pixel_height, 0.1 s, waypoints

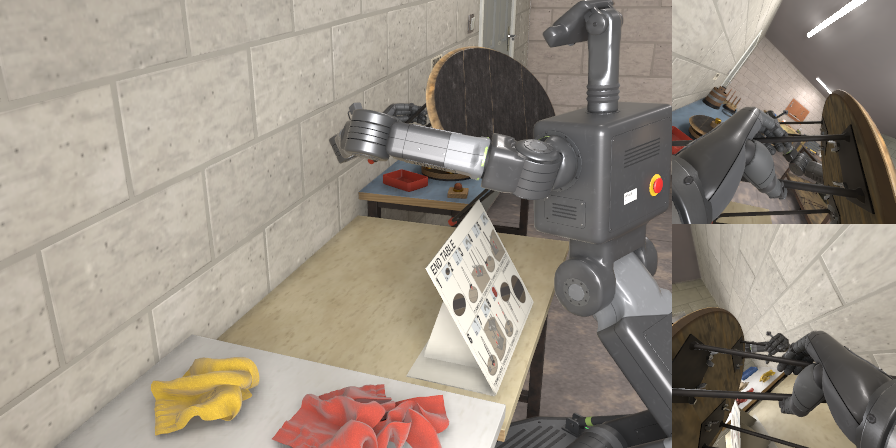R 379 418 1903, -19 16 -97, -91 -39 12, 31, tips -3 11 121, 20 55 121, 4 58 121, -12 66 122, -26 102 104. L 209 400 1734, 100 2 -8, -8 39 -92, 44, tips -12 4 119, 21 -55 122, 5 -55 121, -12 -58 120, -23 -89 106. Base. Camera 818, -2 37 93, 100 4 0

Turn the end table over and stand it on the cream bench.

R477114381473500472487t520543492i500496498m500500500r500500500l498495502 L425124399469499475486t528439491i499511495m500500499r500503499l495512503 B500500500
